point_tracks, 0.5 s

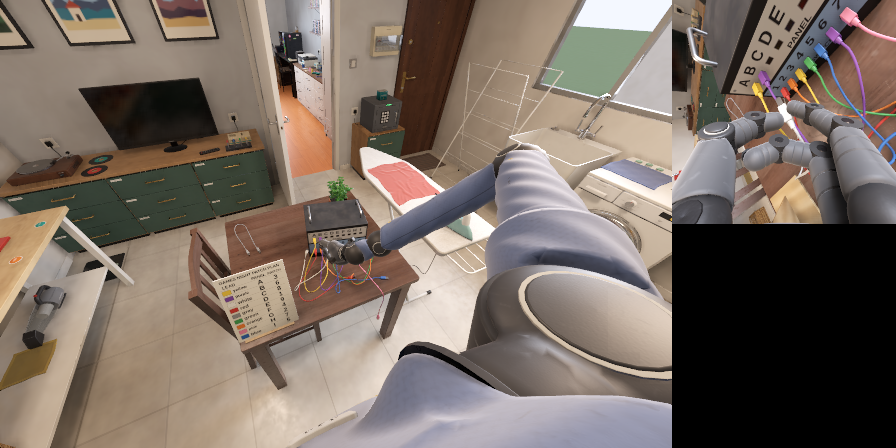R -44 126 1062, -43 8 90, 59 78 21, 0, tips 0 -12 168, 15 12 177, -15 -25 119. Base. Camera 1738, 0 -72 -69
0: (336.7, 251.7, 0.954)
1: (323.8, 249.3, 1.060)
2: (326.5, 252.6, 1.064)
3: (0.000, -0.012, 0.168)
4: (0.015, 0.012, 0.177)
5: (-0.015, -0.025, 0.119)
base: (0.000, 0.000, 0.000)

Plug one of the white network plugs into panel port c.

0: (349.5, 252.3, 1.012)
1: (328.5, 245.1, 1.086)
2: (328.9, 249.2, 1.091)
3: (0.000, 0.000, 0.161)
4: (0.015, -0.003, 0.170)
